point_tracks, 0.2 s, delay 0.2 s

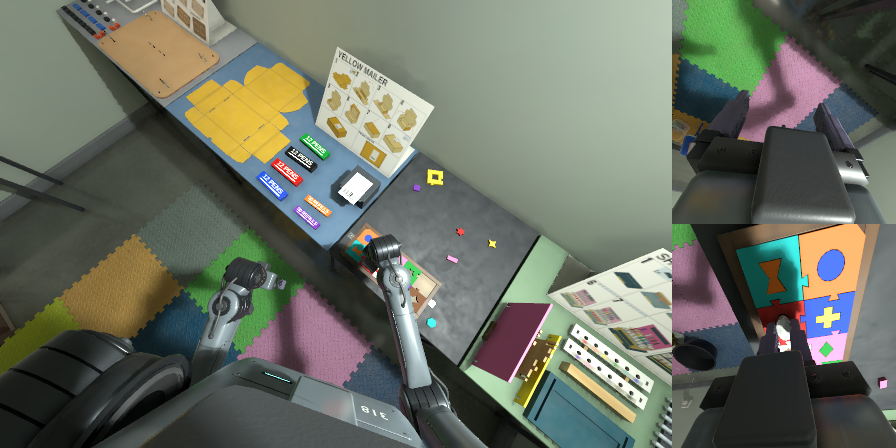R 128 133 795, 0 31 95, 66 -71 24, 20. L -228 189 755, 0 31 95, 96 27 -9, 94. Base. Camera 834, 0 -31 -95
0: (377.0, 254.2, 0.681)
1: (367.4, 264.6, 0.790)
2: (374.5, 256.2, 0.800)
10: (255.2, 275.9, 0.641)
11: (283.1, 284.2, 0.749)
12: (251.7, 274.1, 0.760)
base: (0.000, 0.000, 0.000)

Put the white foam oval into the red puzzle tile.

0: (376.8, 254.4, 0.685)
1: (368.2, 263.7, 0.795)
2: (373.5, 257.3, 0.802)
